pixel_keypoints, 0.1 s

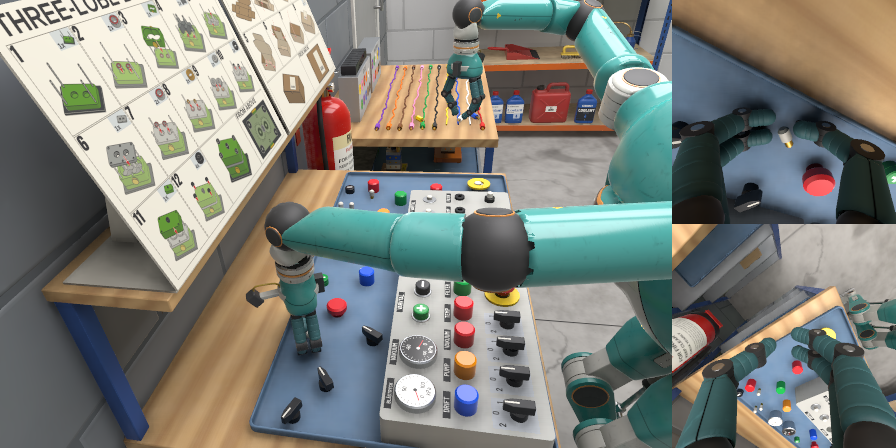R 323 -292 1230, 7 84 54, 75 31 -58, 16, tips 0 -17 146, 12 16 147, -12 16 147. L -53 200 831, 7 84 54, -23 -51 83, 18, tips 0 18 130, 12 -16 131, -12 -19 131. Base. Camera 1435, -8 -84 -54

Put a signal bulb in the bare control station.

R627259500616328502631332498t500500500i500500500m500500500 L461591501467660498471680504t500500500i500500500m500501501
